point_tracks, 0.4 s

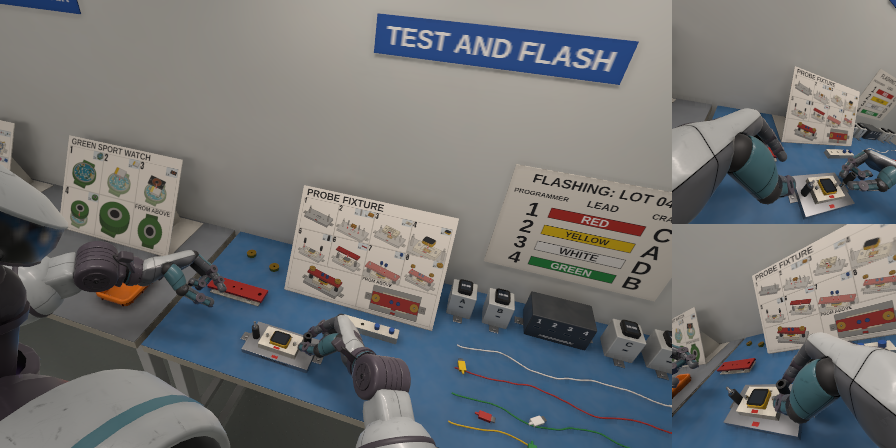R -65 275 972, -79 30 53, 32 -54 78, 1, tips 23 42 153, 24 73 155, 9 54 84. L -293 164 987, 72 67 17, -33 55 -77, 14, tips 22 -34 153, 23 -83 155, 9 -54 93. Camera 858, 4 -80 -59
0: (348.7, 331.9, 0.909)
1: (305.7, 343.7, 0.964)
2: (309.0, 336.8, 0.981)
3: (0.023, 0.042, 0.153)
4: (0.024, 0.073, 0.155)
5: (0.009, 0.054, 0.084)
10: (172.3, 258.8, 0.967)
11: (207.9, 296.8, 0.974)
12: (216.0, 287.1, 1.000)
13: (0.022, -0.034, 0.153)
14: (0.023, -0.083, 0.155)
15: (0.009, -0.054, 0.093)

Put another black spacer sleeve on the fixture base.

0: (348.8, 335.5, 0.916)
1: (306.2, 346.7, 0.972)
2: (309.3, 340.3, 0.988)
3: (0.023, 0.045, 0.152)
4: (0.025, 0.069, 0.153)
5: (0.008, 0.054, 0.084)
10: (172.6, 258.8, 0.967)
11: (208.2, 296.8, 0.974)
12: (216.3, 287.1, 1.000)
15: (0.009, -0.054, 0.092)
